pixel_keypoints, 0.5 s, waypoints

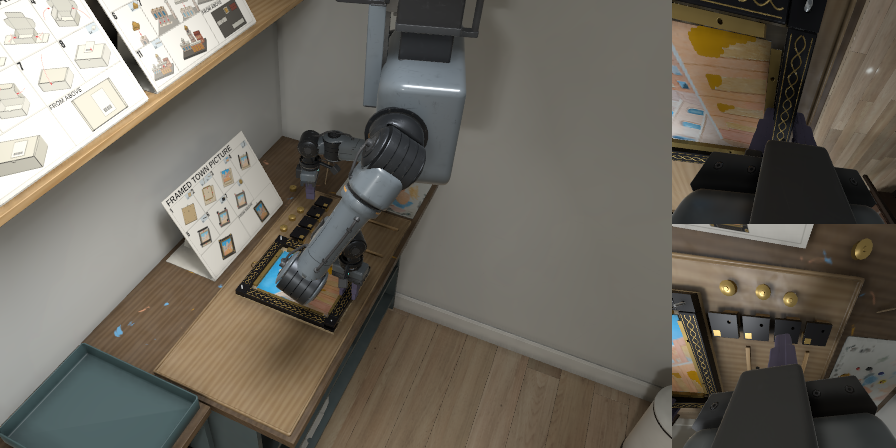R -86 -98 1978, -2 73 68, 14 -67 73, 0. L 39 202 1738, -2 73 68, 90 31 -30, 29. Base. Camera 1370, 2 -74 -68

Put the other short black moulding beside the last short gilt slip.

R473413500 L514561503521608502502596504 B500500500
